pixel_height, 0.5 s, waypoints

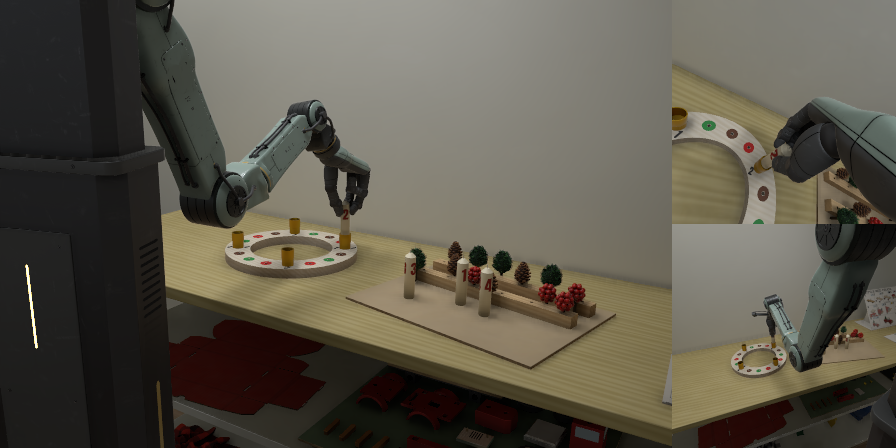R 26 383 1548, 3 100 3, 75 -4 66, 12, tips 20 39 148, 31 70 150, 9 70 149, -13 52 68. Base. Camera 506, 0 26 96, 100 -1 0

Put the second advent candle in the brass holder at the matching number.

R344212111499500500488t504524492i497486495m499488494r500500500 B500500500
